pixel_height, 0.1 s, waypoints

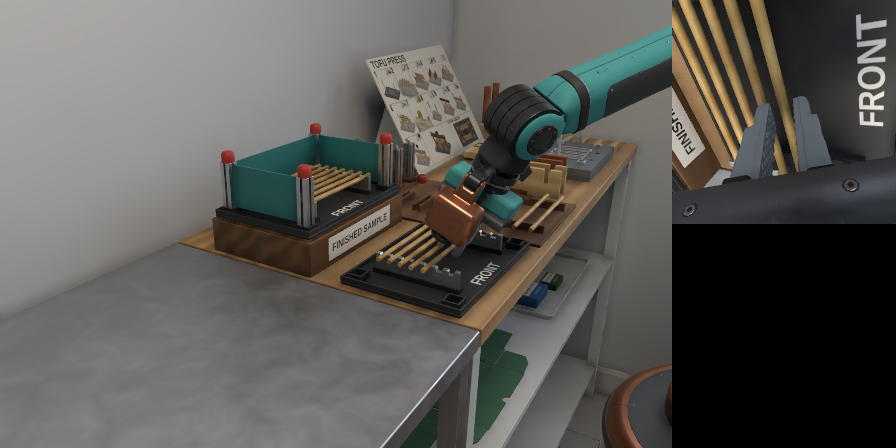R 178 389 911, -35 91 23, 75 42 -50, 17. Base. Camera 439, 0 36 93, 100 1 0

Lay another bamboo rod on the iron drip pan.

R454229071500501500503 B500500500
